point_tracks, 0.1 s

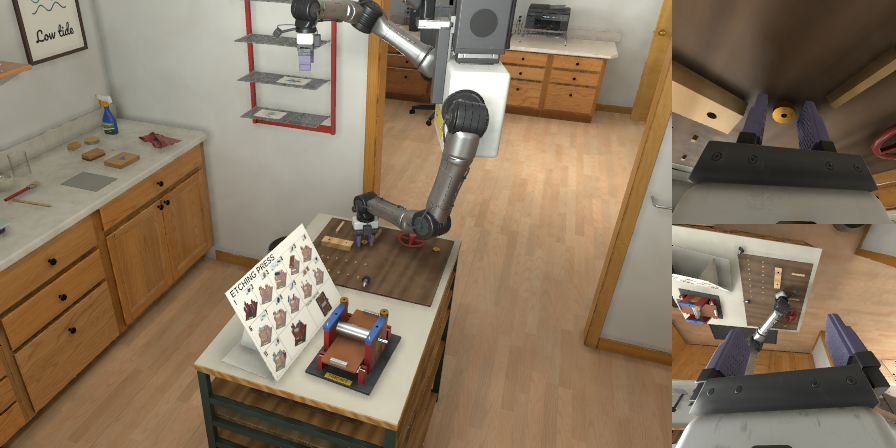R -100 -547 1921, -1 86 50, 5 -50 86, 94. L 111 68 2208, -1 86 51, 99 -7 15, 39. Base. Camera 1195, 1 -86 -50
0: (305.0, 25.2, 1.861)
1: (303.9, 66.4, 1.872)
2: (307.2, 57.7, 1.971)
10: (364.7, 213.7, 2.147)
11: (370.9, 239.9, 2.212)
12: (356.0, 241.1, 2.203)
base: (0.000, 0.000, 0.000)

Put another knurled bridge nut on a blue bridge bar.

0: (305.0, 25.2, 1.861)
1: (303.9, 66.4, 1.872)
2: (307.2, 57.8, 1.971)
10: (364.7, 213.7, 2.146)
11: (366.2, 240.2, 2.209)
12: (360.7, 240.6, 2.206)
